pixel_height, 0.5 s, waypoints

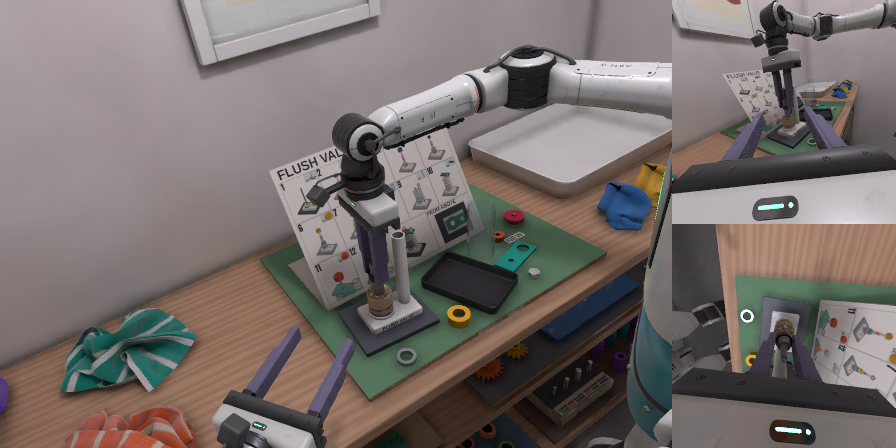R -12 543 656, 0 100 0, -43 0 90, 30. L -102 506 464, 42 0 91, 91 0 -42, 75. Base. Camera 682, -9 55 83, 99 15 0

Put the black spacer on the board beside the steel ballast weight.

R372225239500500500498 L319344176 B500500500
